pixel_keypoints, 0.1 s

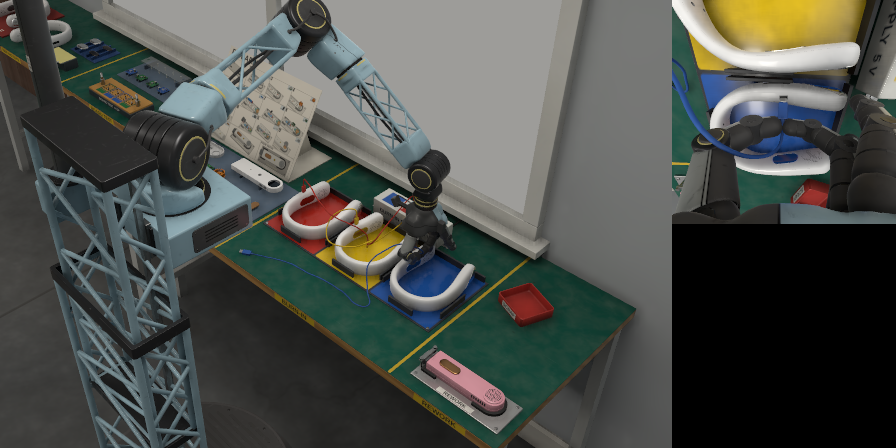R 219 86 2185, -2 78 63, 71 -43 56, 0, tips 0 -14 158, 30 94 176, 0 8 159, -30 101 174. Base. Camera 1489, 0 -78 -62

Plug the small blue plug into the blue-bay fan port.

R586494499580549499585544499t500505497i500500500m500493497r500506496 B500500500
